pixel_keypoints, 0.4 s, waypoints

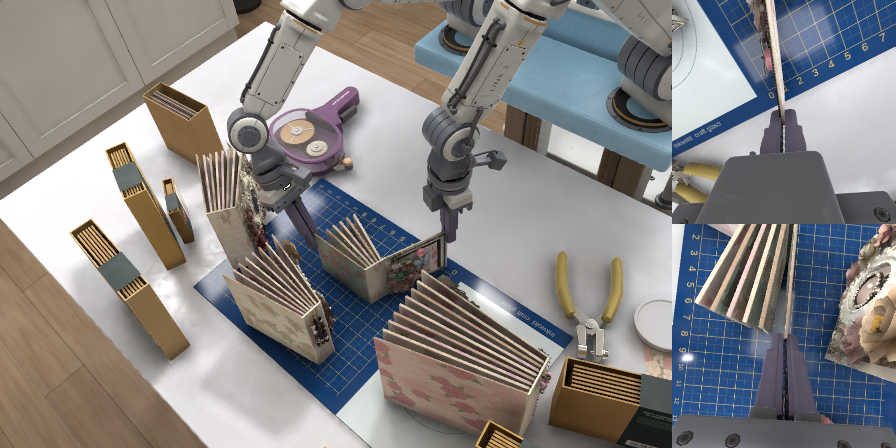R -40 30 1133, 44 77 47, -68 62 -38, 2. L 199 17 1087, 13 62 78, -39 -69 61, 2. Camera 981, -13 -62 -77

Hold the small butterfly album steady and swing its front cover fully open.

R447446500483516501472530499 L621471476618527480621546476
